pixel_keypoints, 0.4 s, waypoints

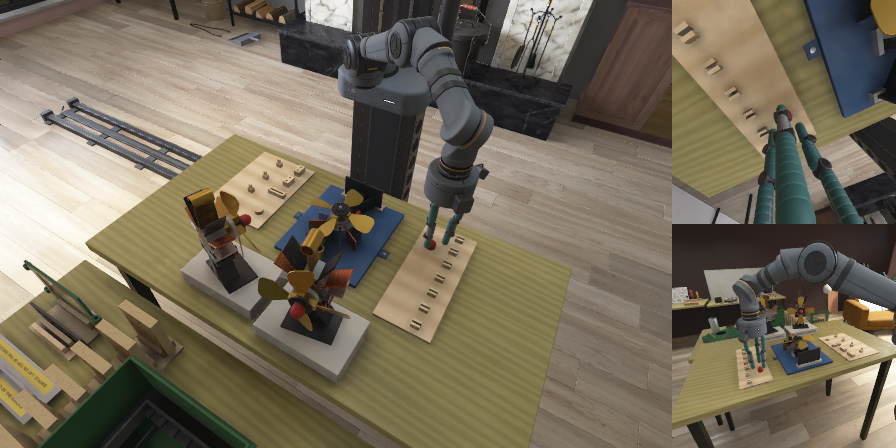R 232 30 932, -1 69 73, -96 -22 19, 36. Base. Camera 745, 1 -69 -73

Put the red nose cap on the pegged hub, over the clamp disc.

R604475525605531522582523522 B500500500
